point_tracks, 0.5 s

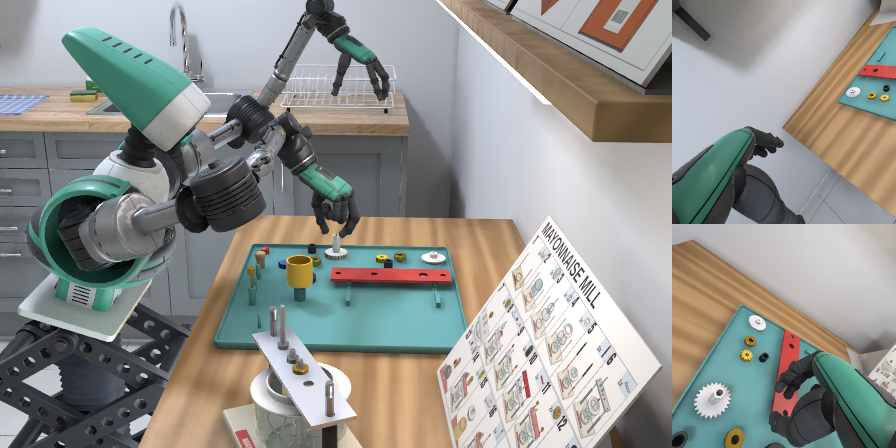R -3 9 1543, 0 94 35, 96 10 -25, 23, tips 15 28 124, 24 66 125, 6 66 125, -10 40 66, -21 39 59. L 52 -310 1840, -1 94 35, -92 -14 36, 96, tips 15 12 123, 21 -106 124, 4 -106 125, -13 -107 122, -28 -104 102. Base. Camera 640, 0 -94 -35
0: (333.5, 169.8, 1.501)
1: (323.2, 226.7, 1.548)
2: (343.8, 228.8, 1.537)
3: (0.015, 0.028, 0.124)
4: (0.024, 0.066, 0.125)
5: (0.006, 0.066, 0.125)
6: (-0.010, 0.040, 0.066)
7: (-0.021, 0.039, 0.059)
10: (357.7, 40.7, 1.798)
11: (334.4, 90.3, 1.861)
12: (379.9, 94.2, 1.819)
13: (0.015, 0.012, 0.123)
14: (0.021, -0.106, 0.124)
15: (0.004, -0.106, 0.125)
16: (-0.013, -0.107, 0.122)
17: (-0.028, -0.104, 0.102)
base: (0.000, 0.000, 0.000)

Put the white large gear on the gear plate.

0: (336.0, 167.8, 1.575)
1: (325.9, 222.2, 1.623)
2: (345.7, 224.1, 1.612)
6: (-0.010, 0.040, 0.065)
10: (357.7, 40.6, 1.798)
11: (334.5, 90.2, 1.861)
12: (380.0, 94.1, 1.819)
